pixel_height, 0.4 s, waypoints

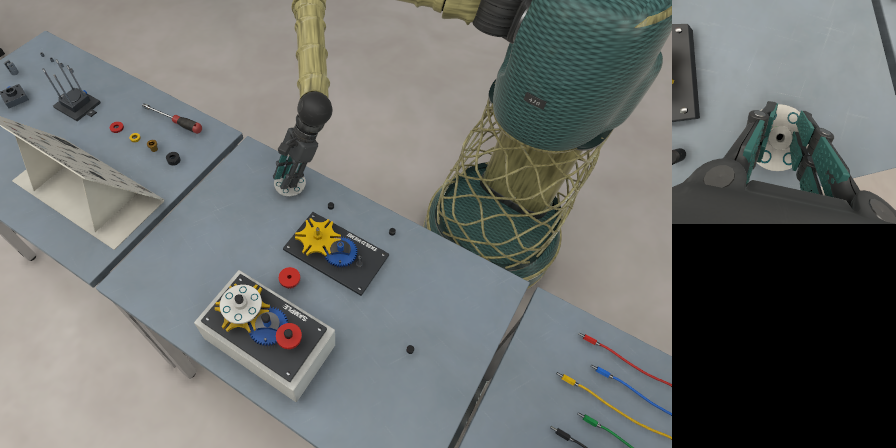R -142 1125 877, -38 89 -25, -54 0 84, 29. Camera 1173, 0 84 54, 100 0 0

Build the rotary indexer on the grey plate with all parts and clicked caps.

R285175069500498500490
